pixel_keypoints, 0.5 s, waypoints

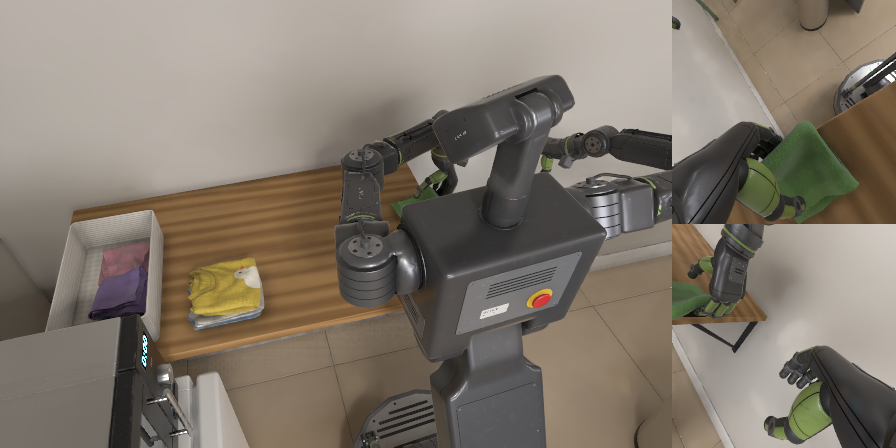R 525 -146 1343, -12 57 81, -65 -66 37, 53, tips 15 13 125, 21 81 125, 4 80 125, -12 81 122, -28 83 110. L 253 -71 1349, -55 70 45, -78 -25 -57, 61, tips 15 -8 125, 21 -87 126, 4 -81 126, -12 -85 122, -27 -90 109. Base. Camera 1863, -3 -71 -71

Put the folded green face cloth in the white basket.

R708374500697431501679409499t500500500m500500500r499499501l500500500 L619414503583456506600467500t500494500i500506500m500511500r500510500l500499500 B500500500
